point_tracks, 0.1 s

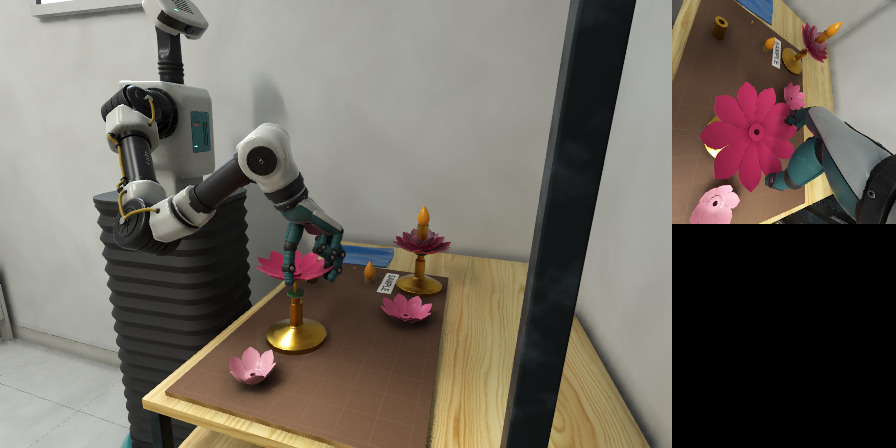R -42 89 645, -2 100 1, 74 0 67, 72, tips 15 1 124, 24 91 125, 6 86 125, -10 43 56, -22 42 51. Base. Camera 407, 1 -97 -26
0: (311.7, 205.4, 0.644)
1: (288.9, 277.0, 0.614)
2: (330.4, 272.3, 0.676)
3: (0.015, 0.001, 0.124)
4: (0.024, 0.091, 0.125)
5: (0.006, 0.086, 0.125)
6: (-0.010, 0.043, 0.056)
7: (-0.022, 0.042, 0.051)
base: (0.000, 0.000, 0.000)

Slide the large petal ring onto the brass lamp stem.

0: (311.6, 207.2, 0.644)
1: (292.5, 278.4, 0.620)
2: (327.1, 274.3, 0.672)
3: (0.016, 0.013, 0.125)
4: (0.023, 0.082, 0.125)
5: (0.006, 0.085, 0.125)
7: (-0.022, 0.042, 0.050)
